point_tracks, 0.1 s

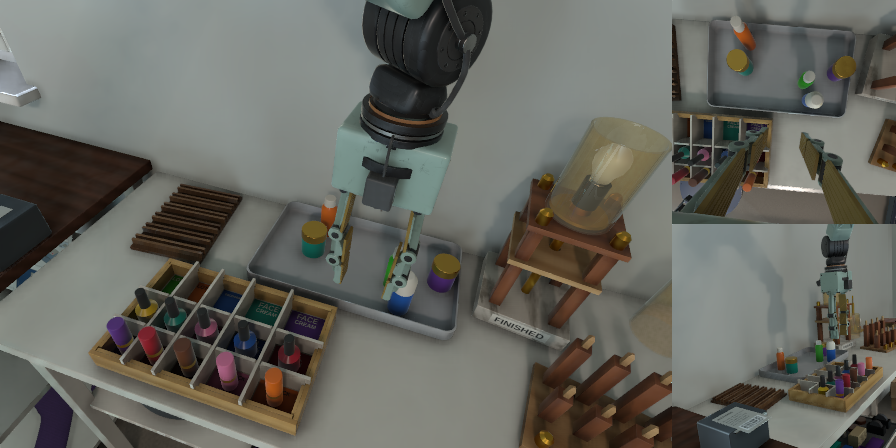R 45 73 565, -10 74 66, 94 30 -19, 63. Base. Camera 589, 9 -74 -67
0: (379.7, 210.5, 0.486)
1: (338.9, 263.6, 0.573)
2: (392.0, 281.5, 0.557)
base: (0.000, 0.000, 0.000)

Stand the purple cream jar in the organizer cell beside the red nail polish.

0: (408.4, 201.5, 0.513)
1: (366.5, 252.8, 0.602)
2: (418.1, 270.1, 0.584)
